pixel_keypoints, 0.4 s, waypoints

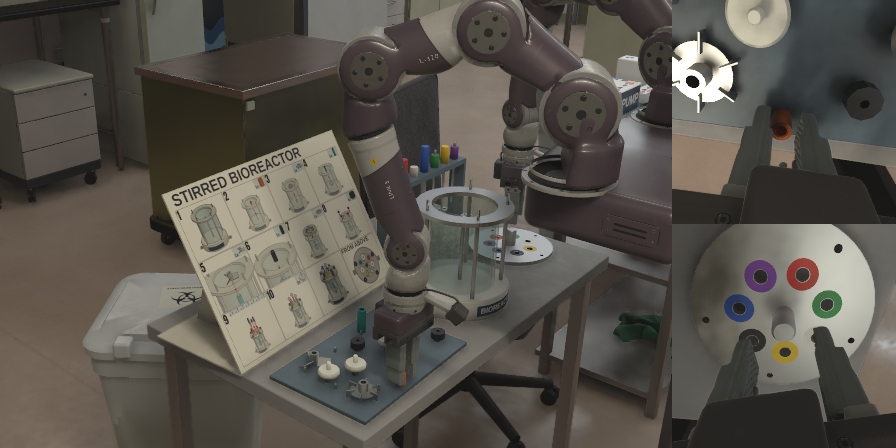R 379 -23 1819, 0 92 40, 39 -37 85, 45. L 104 235 1349, -1 92 40, 65 -30 69, 21. Base. Camera 782, 0 -92 -40

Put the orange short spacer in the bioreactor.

R680404500 L567616499570709496558720502 B500500500
